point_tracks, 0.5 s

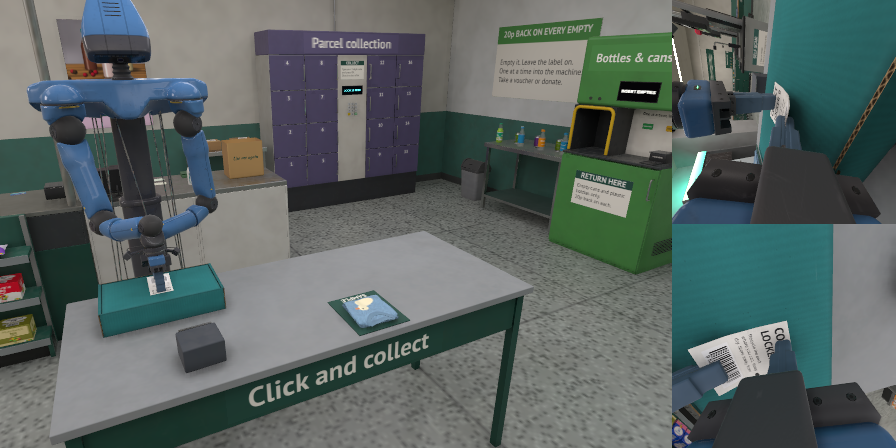R -610 224 1543, 7 98 21, 45 15 -88, 0. L -650 194 1618, 41 64 -65, -17 75 64, 0. Base. Camera 830, -1 -94 -34
0: (154.6, 254.1, 1.519)
1: (159.7, 286.3, 1.552)
2: (160.3, 287.9, 1.535)
10: (152.3, 253.5, 1.696)
11: (157.3, 277.8, 1.625)
12: (156.8, 274.1, 1.612)
base: (0.000, 0.000, 0.000)

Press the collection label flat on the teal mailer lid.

0: (154.7, 255.2, 1.520)
1: (159.9, 287.4, 1.554)
2: (160.5, 289.0, 1.536)
10: (152.0, 251.7, 1.693)
11: (157.2, 277.6, 1.627)
12: (156.4, 270.9, 1.604)
